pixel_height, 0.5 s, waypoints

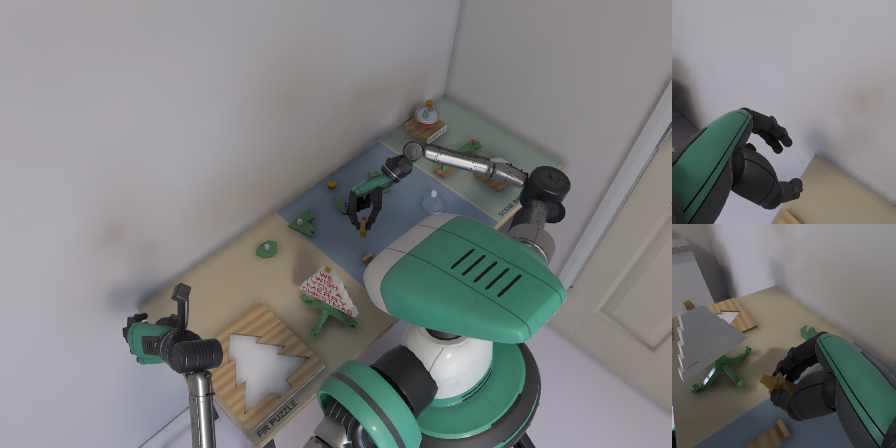R 72 1081 871, -7 79 -61, -99 0 12, 7, tips 15 36 124, 23 58 125, 5 57 125, -10 43 56, -22 41 51. L -345 951 526, -9 70 70, 99 0 13, 40, tips 15 -19 124, 24 -74 125, 7 -74 125, -10 -40 66, -21 -39 60. Base. Camera 1235, 0 78 63, 100 0 0

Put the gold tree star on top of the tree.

R337234227500432501493t502520493i498490496m500489495r500500500l501500501 L157319283500500500499t500500500i500500500m500500500r500500500l500500500 B500500500
